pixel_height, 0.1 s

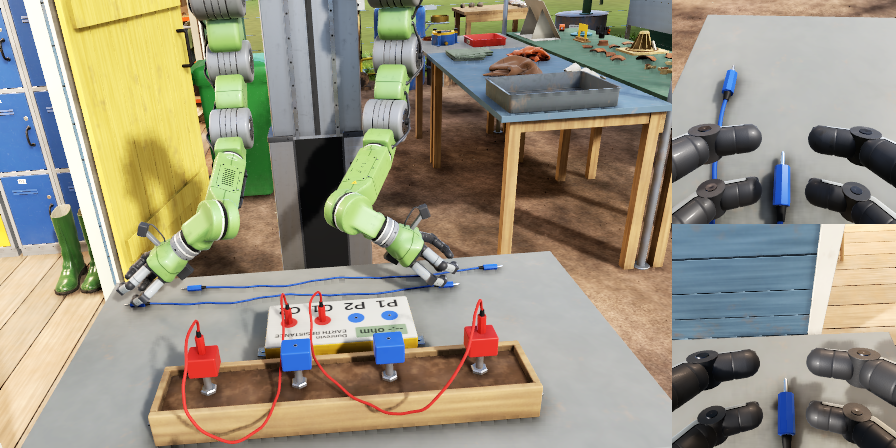R -467 607 1021, -82 57 -3, -3 1 100, 26, tips 18 -21 131, 18 21 131, -18 21 130, -18 -22 131. L 202 606 1036, 81 58 3, 3 1 -100, 26, tips 18 21 131, 18 -21 130, -18 -21 130, -18 22 130. Base. Camera 651, -3 43 90, 100 6 0

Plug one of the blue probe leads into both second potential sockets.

R129291039500500500499t500503500i500498500m500497500r500503500 L449270039500500500499t500497500i500502500m500503500r500497500 B500500500
